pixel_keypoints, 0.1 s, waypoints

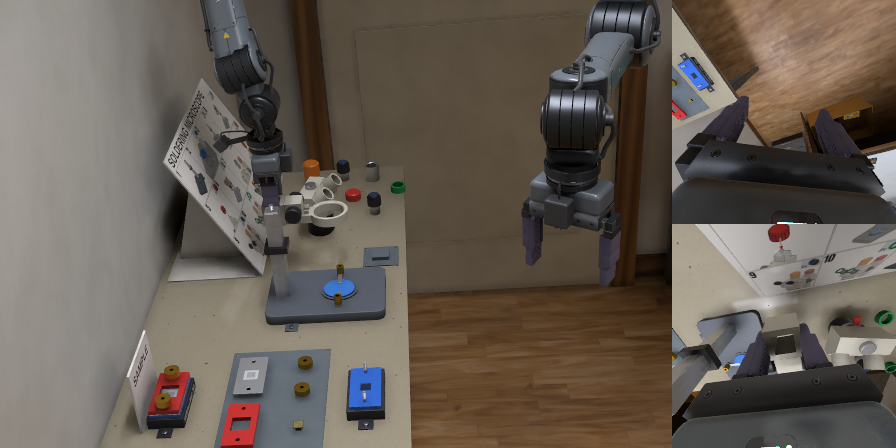R -119 -35 1889, 10 87 49, 5 -50 87, 42. L 310 52 1291, 10 86 49, 79 23 -56, 94. Base. Camera 1027, -10 -86 -49

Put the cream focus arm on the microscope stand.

R421334462428432465432413462 L732437500 B499500500
